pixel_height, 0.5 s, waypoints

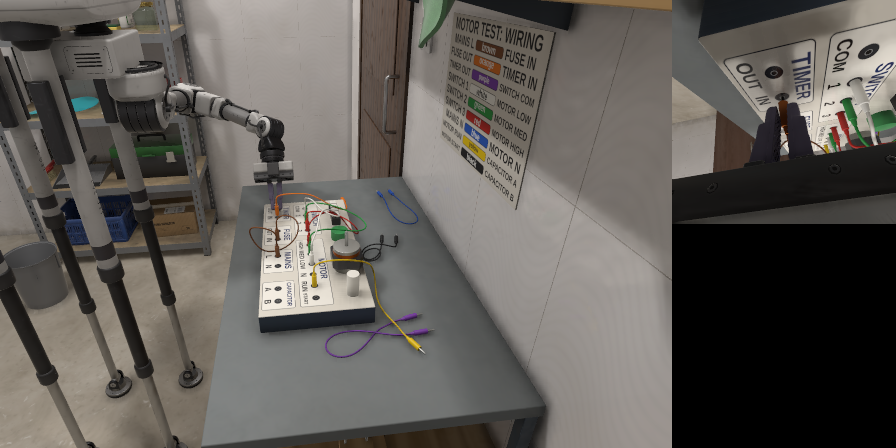R -174 559 1084, 9 81 -59, 99 -1 15, 9. Base. Camera 636, -1 50 87, 100 1 0

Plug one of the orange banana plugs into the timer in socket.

R276210059500500500491 B500500500
